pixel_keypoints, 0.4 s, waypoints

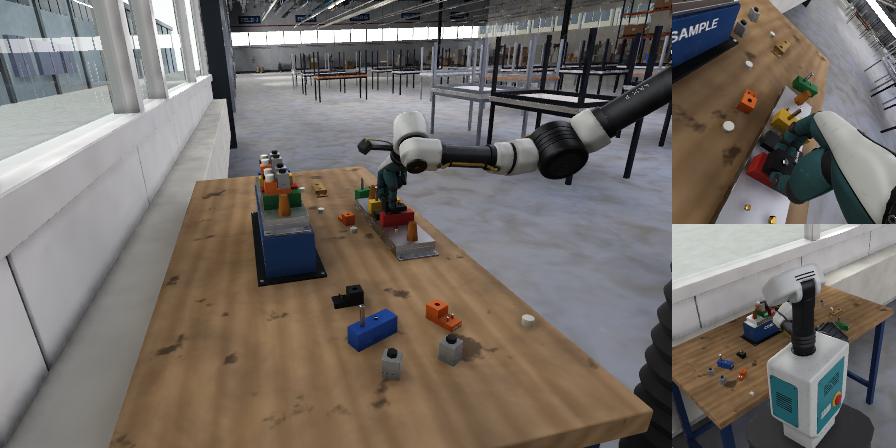R 136 -58 1074, 5 92 39, -22 -37 90, 22, tips 14 28 124, 24 65 125, 6 66 125, -10 43 56, -22 42 51. Base. Camera 1327, -4 -93 -37

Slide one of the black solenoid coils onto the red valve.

R551402503553472509550467496t503522493i499489497m500489496r500499500l501499501 B500500500
